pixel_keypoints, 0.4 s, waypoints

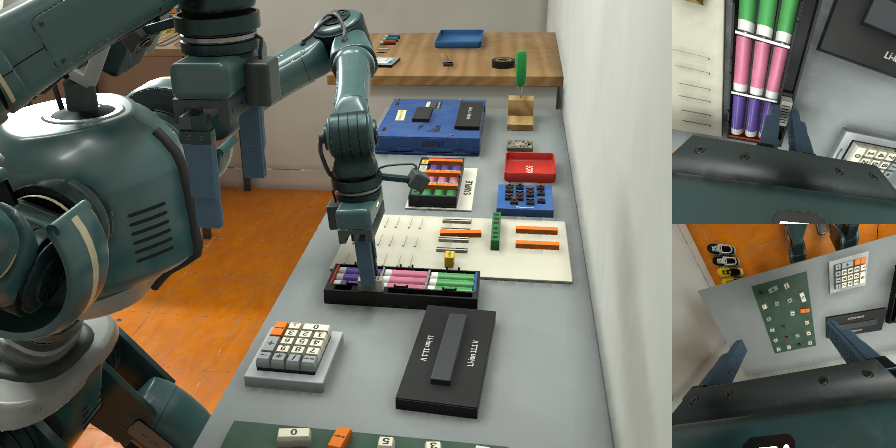R -90 -32 725, 4 92 39, 22 -39 89, 110. L 48 72 1181, 13 92 37, -20 39 -90, 13. Base. Camera 577, -4 -92 -39

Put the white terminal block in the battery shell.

R384241500 L530467500532587507534578497 B500500500
